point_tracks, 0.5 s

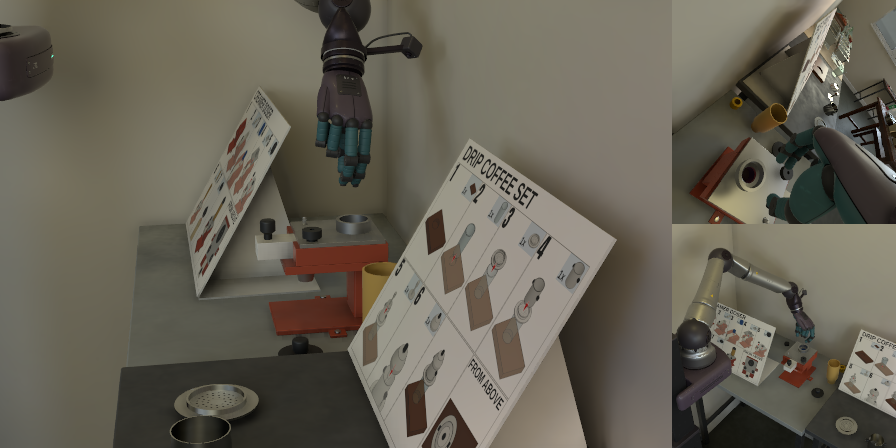R 15 -76 1463, -15 93 35, 17 37 -91, 38, tips 15 20 124, 24 73 125, 7 73 125, -10 40 66, -21 39 59. Base. Camera 509, -1 -96 -28
0: (359.0, 87.2, 1.422)
1: (342.2, 163.1, 1.490)
2: (349.4, 176.3, 1.437)
3: (0.015, 0.020, 0.124)
4: (0.024, 0.073, 0.125)
5: (0.007, 0.073, 0.125)
6: (-0.010, 0.040, 0.066)
7: (-0.021, 0.039, 0.059)
base: (0.000, 0.000, 0.000)

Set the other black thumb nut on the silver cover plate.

0: (382.9, 103.3, 1.503)
1: (349.7, 175.7, 1.552)
2: (383.2, 187.2, 1.527)
3: (0.014, 0.020, 0.124)
4: (0.024, 0.074, 0.125)
6: (-0.010, 0.041, 0.066)
7: (-0.021, 0.039, 0.060)
